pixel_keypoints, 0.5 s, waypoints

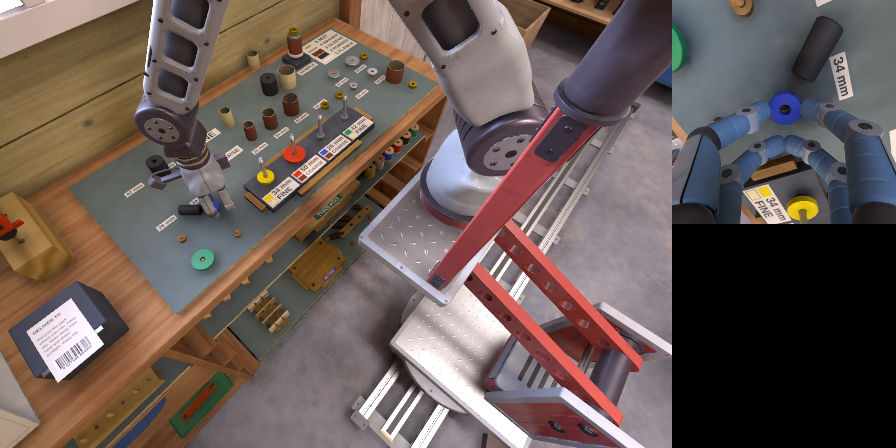R -256 -45 693, -1 49 87, -47 -77 43, 23, tips 18 -18 147, 18 21 147, -18 6 143, -18 -6 143. Base. Camera 1444, 1 -49 -87

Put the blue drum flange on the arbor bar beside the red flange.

R362365416388436434380424423t500516494i500476491m500491495r500509495 B500500500
